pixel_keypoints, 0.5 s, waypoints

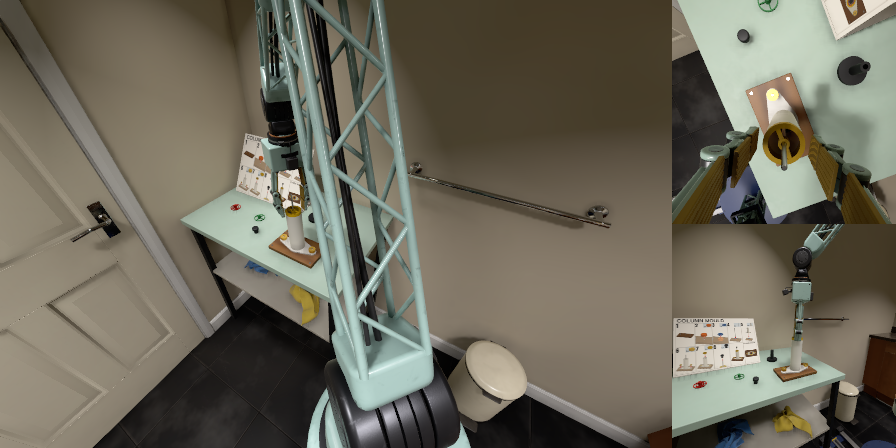R -153 -63 908, 0 77 64, 87 -31 38, 72. Camera 740, 0 -77 -63

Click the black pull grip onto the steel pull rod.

R444419535
